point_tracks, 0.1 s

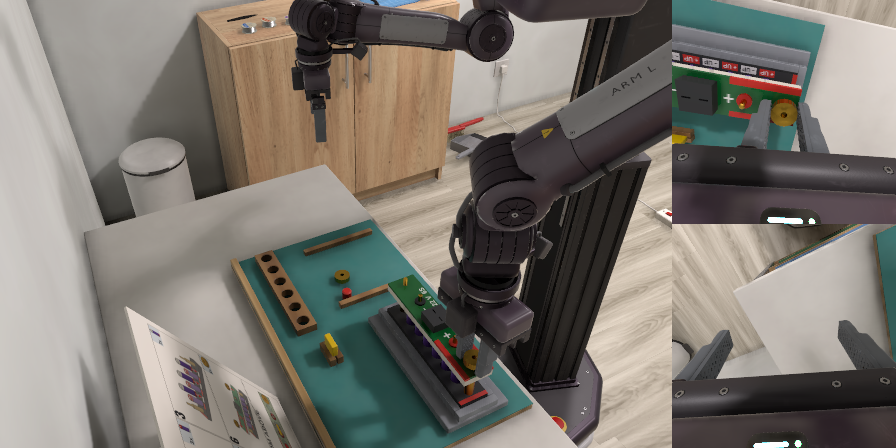R -36 -208 1177, 4 79 61, 11 61 -79, 110. L 178 172 750, 3 79 62, 52 51 -68, 26. Base. Camera 717, -3 -79 -61
0: (313.7, 63.6, 1.104)
1: (314.4, 105.9, 1.228)
2: (320.2, 136.2, 1.126)
10: (484.9, 289.7, 0.676)
11: (485.5, 368.6, 0.734)
12: (461.3, 344.7, 0.765)
base: (0.000, 0.000, 0.000)

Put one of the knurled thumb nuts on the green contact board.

0: (313.7, 63.7, 1.103)
1: (314.4, 106.0, 1.228)
2: (320.1, 136.2, 1.126)
10: (484.8, 290.3, 0.678)
11: (475.4, 363.5, 0.743)
12: (471.1, 351.3, 0.759)
